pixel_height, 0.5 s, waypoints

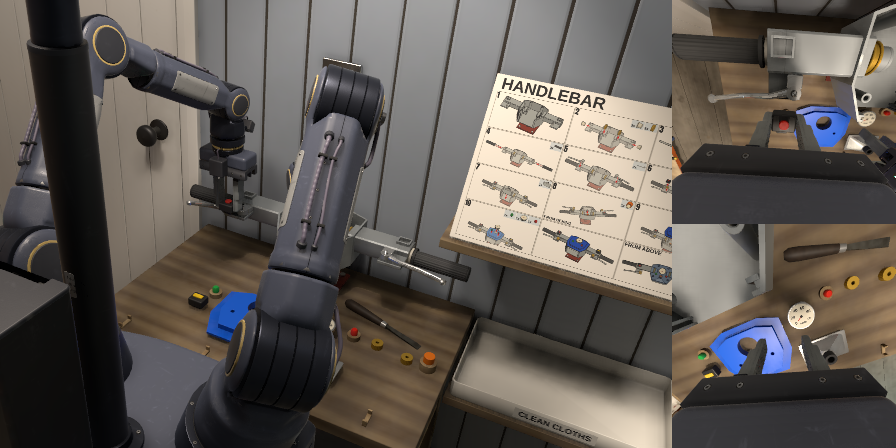R 3 735 1032, 3 100 -1, 74 -3 -67, 50. L -170 660 1195, 2 100 -2, 90 -3 -44, 33. Base. Camera 850, 4 50 86, 100 -9 0

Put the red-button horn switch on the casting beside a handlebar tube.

R278289092500464504500 L247173220502497502467 B500500500
